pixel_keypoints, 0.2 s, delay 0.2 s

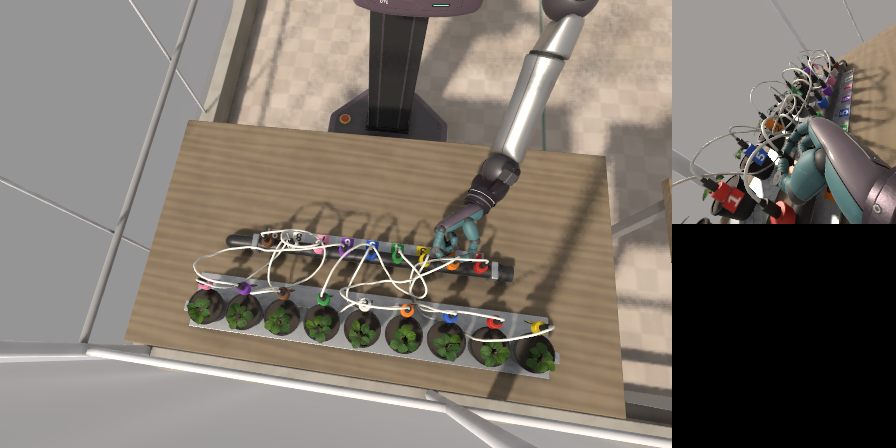R 254 88 823, 2 99 -11, -100 2 2, 1, tips 18 36 106, 18 57 107, 6 46 63, -10 44 55, -22 42 50. Base. Camera 909, -7 -31 -95

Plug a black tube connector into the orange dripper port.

R615477508621560508614560508t502518490i504481486m500500500r500500500l500500500
